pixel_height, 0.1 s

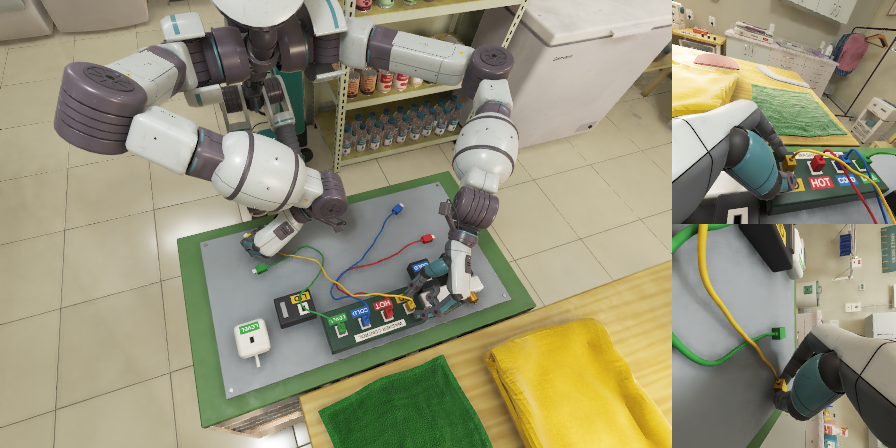R -173 815 462, -63 68 38, -53 -1 -85, 2, tips 21 42 152, 24 76 155, 9 54 84. L 224 779 283, -67 68 -28, -38 1 93, 13, tips 22 -35 154, 23 -82 155, 9 -54 93. Base. Camera 840, 4 85 53, 100 -5 0

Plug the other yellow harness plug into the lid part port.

R252237027498500499498t501510497i502489497m500500497 L415301063500500500501t499501500i500500500m500500499 B500500500
